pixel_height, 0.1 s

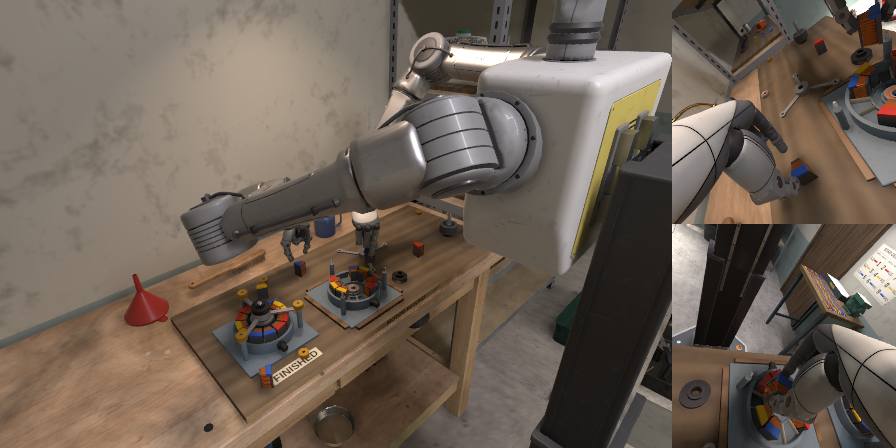R 65 561 902, 0 100 1, 13 1 -99, 11, tips 15 31 134, 17 68 135, 7 48 68, -11 47 60. L -136 616 981, 0 100 0, -68 0 -74, 22, tips 14 -24 134, 16 -77 135, 7 -47 80, -11 -44 71. Base. Camera 709, -2 47 88, 100 4 0

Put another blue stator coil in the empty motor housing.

R364261138499479500489t501512496i502489497m500499501r500499500 L297252093t500500500i500500500m500500500r500500499 B500500500
